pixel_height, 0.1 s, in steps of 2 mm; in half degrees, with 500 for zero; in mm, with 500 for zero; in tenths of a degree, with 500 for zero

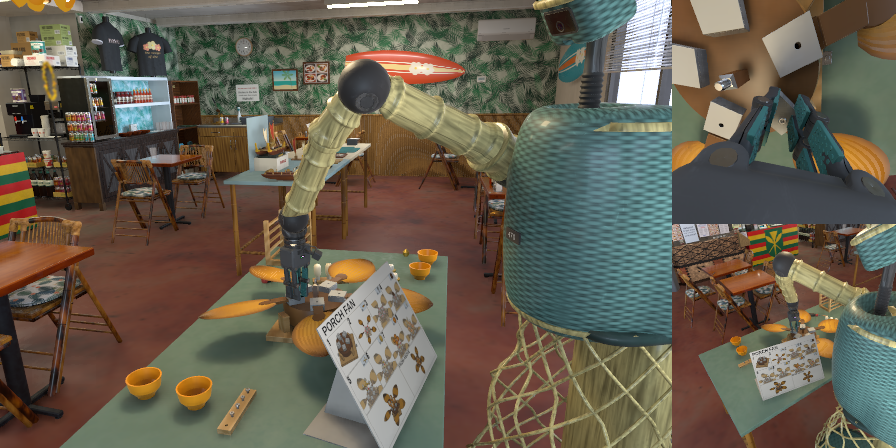R -129 597 1354, 0 100 0, -60 1 -80, 22. Base. Camera 1491, -1 27 96, 100 2 0

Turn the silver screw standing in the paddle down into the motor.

R297290446500465500500 B500500500
